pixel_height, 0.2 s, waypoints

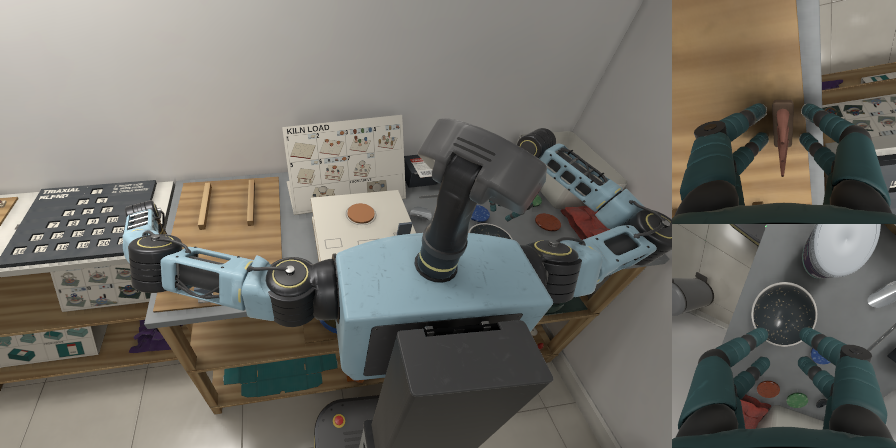R 505 727 777, 0 100 0, -63 0 78, 32, tips 19 -24 131, 19 24 131, -19 24 131, -19 -24 131. L -482 894 679, 0 100 0, -100 0 3, 36, tips 19 26 131, 19 -26 131, -19 -26 131, -19 26 131. Base. Camera 918, 1 72 70, 100 -2 0

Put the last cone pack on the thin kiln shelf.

R504208191500500500499t500500500i500500500r500499501 L168267023500500500490t500495500i500505500m500505500r500495500 B500500500
